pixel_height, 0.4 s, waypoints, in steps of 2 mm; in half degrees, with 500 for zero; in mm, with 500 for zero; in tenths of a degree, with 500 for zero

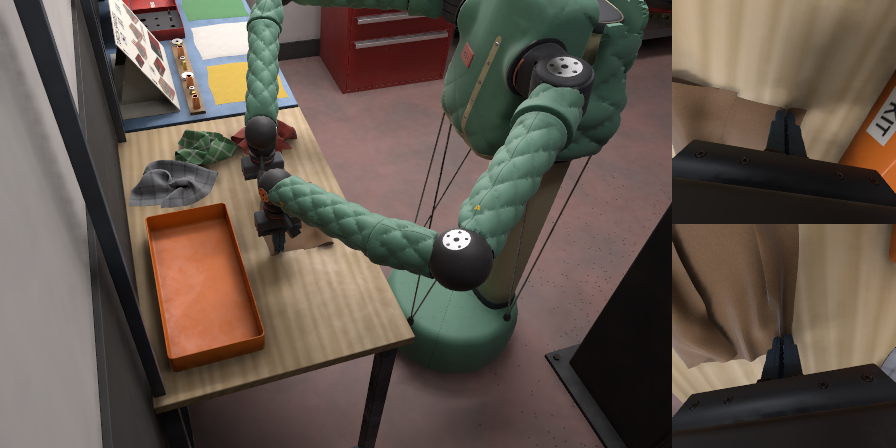R -146 1147 1229, 0 100 0, -95 0 -31, 3. L -90 1147 1023, 0 100 0, -95 0 -31, 2. Base. Camera 2011, 4 72 70, 100 -5 0

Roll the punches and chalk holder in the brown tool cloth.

R264184444499500504497 L280238444499500504499 B500500500
